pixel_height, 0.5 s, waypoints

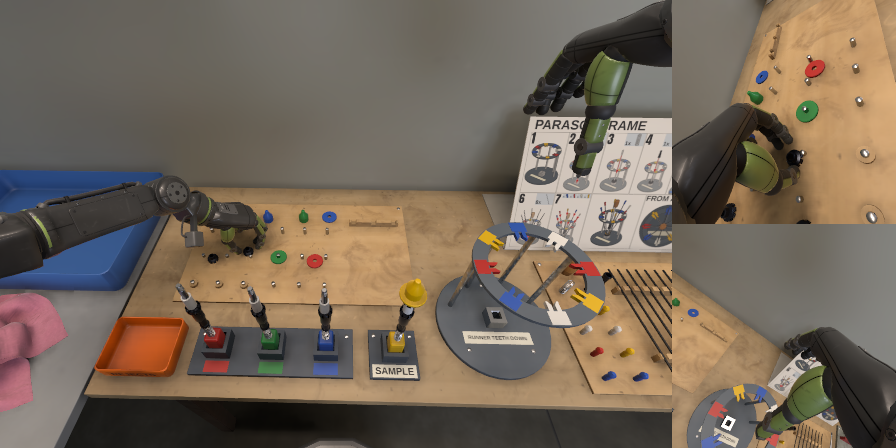R 252 207 322, 0 100 0, 0 0 100, 96, tips 15 -12 123, 21 106 124, 4 106 125, -13 107 122, -28 104 102. L -205 597 454, 0 100 -1, -87 0 -48, 29, tips 15 -26 124, 23 -69 125, 6 -70 125, -10 -40 66, -21 -39 59. Base. Head 0 49. Camera 619, 0 75 66, 100 0 0

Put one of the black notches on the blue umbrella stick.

R556130412500500500500 L247248013500499499484t500493500i500509500m500510500r500500500l500500500 B500500500
